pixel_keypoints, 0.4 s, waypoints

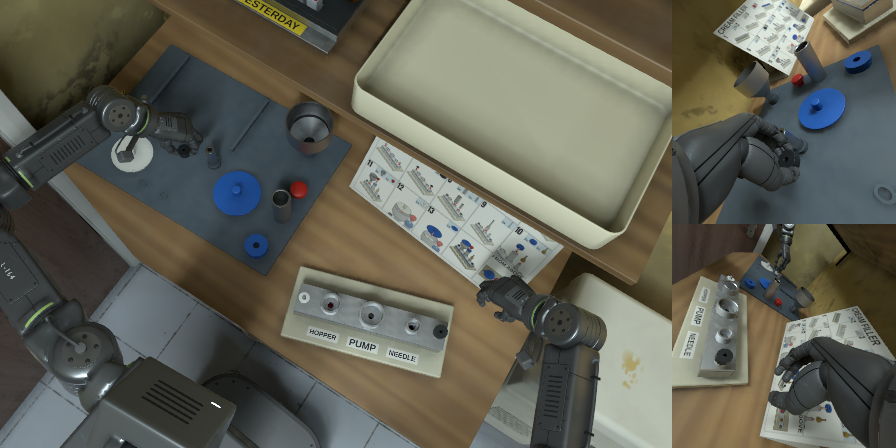R 283 151 1108, -5 33 94, -61 -76 24, 19, tips 12 23 104, 20 55 105, 5 55 105, -8 34 56, -18 32 50. L -317 -154 1276, -5 33 94, -98 15 -11, 18, tips 13 -23 104, 19 -54 105, 4 -55 105, -8 -36 48, -18 -35 43. Base. Camera 1251, 5 -33 -94

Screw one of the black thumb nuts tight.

R648627501642658502617637500t500492500i500507500m500508500r500501500l500500501 L376400445378441450389437449t502479493i499510497m501510496r500501501l500500500
